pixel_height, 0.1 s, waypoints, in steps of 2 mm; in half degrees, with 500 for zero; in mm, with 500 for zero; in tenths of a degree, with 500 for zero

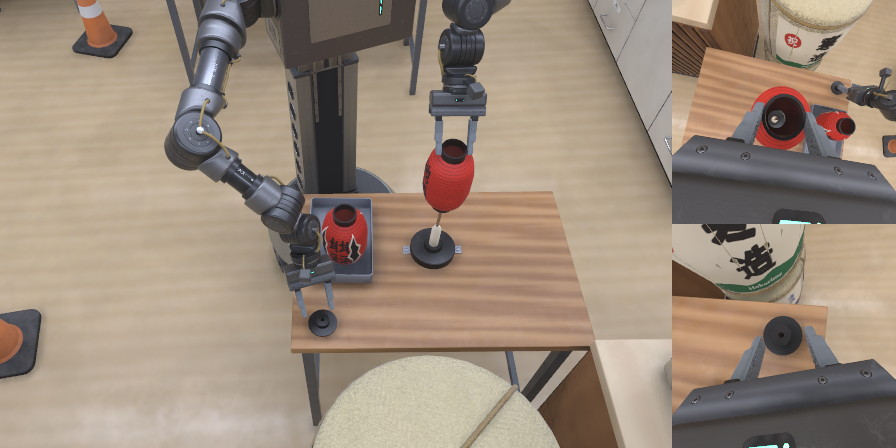R -63 1222 629, 16 84 -51, -95 0 -31, 56. L 239 897 837, 0 83 -55, -100 1 2, 55. Base. Camera 2032, -1 81 58, 100 1 0

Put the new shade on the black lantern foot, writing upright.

R317307406501500500500 L446179515500500500497 B500500500
